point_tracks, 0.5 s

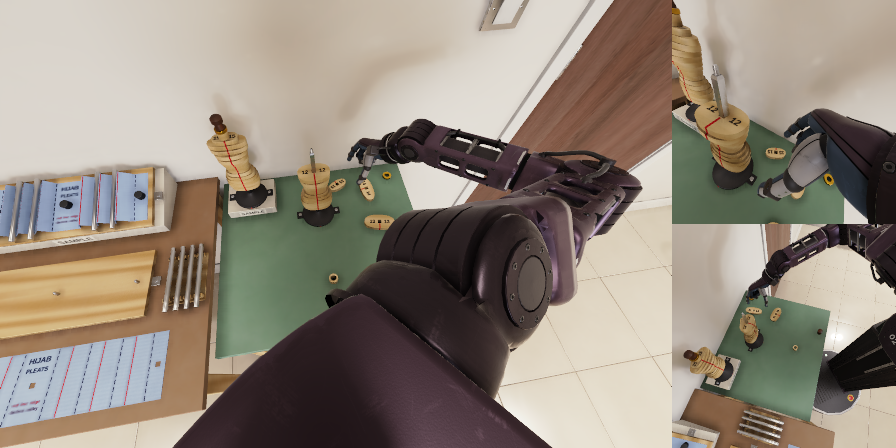R 48 -139 685, -42 56 71, -26 -83 50, 46, tips 13 -1 105, 13 80 105, 5 36 62, -9 34 54, -18 34 49. Base. Head -49 61. Camera 730, 0 -49 -87
0: (379.2, 129.4, 0.600)
1: (357.9, 177.6, 0.669)
2: (350.1, 158.6, 0.702)
3: (0.013, -0.001, 0.105)
4: (0.013, 0.080, 0.105)
5: (0.005, 0.036, 0.062)
6: (-0.009, 0.034, 0.054)
7: (-0.018, 0.034, 0.049)
base: (0.000, 0.000, 0.000)
head: (-0.858, 1.058)

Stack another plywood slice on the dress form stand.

0: (406.1, 167.4, 0.666)
1: (382.0, 206.0, 0.738)
2: (375.5, 186.6, 0.771)
5: (0.005, 0.037, 0.062)
6: (-0.009, 0.034, 0.055)
7: (-0.018, 0.033, 0.049)
head: (-0.857, 1.058)
